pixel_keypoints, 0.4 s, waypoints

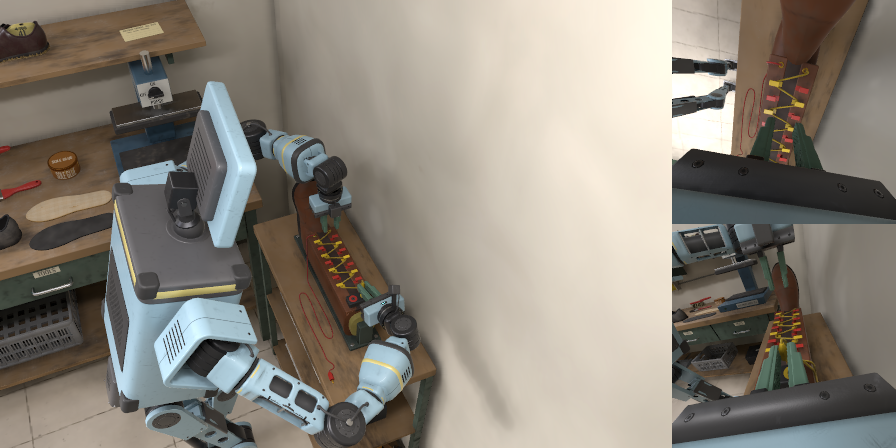R 78 176 1788, -47 -48 74, 88 -35 33, 11. L -16 5 1881, 0 69 72, 93 -27 26, 26. Base. Camera 1617, 0 -69 -73

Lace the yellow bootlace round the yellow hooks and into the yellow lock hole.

R551633500524597501531593499 B500500500
